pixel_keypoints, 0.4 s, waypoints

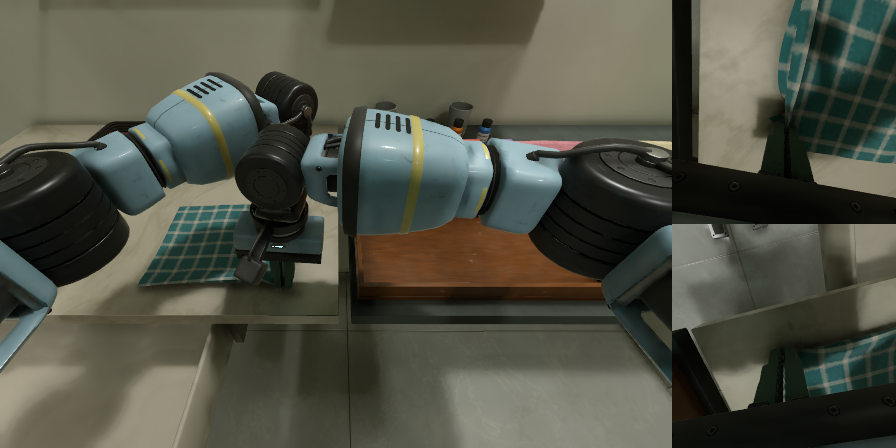R -82 87 453, -9 71 70, -100 -7 -6, 5. L -88 -34 575, -7 71 70, -100 -5 -5, 3. Base. Head 0 45. Camera 1202, 0 -71 -71

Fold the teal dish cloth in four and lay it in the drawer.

R428474436446563449432563451 L443369454443455462457455461 B500500500
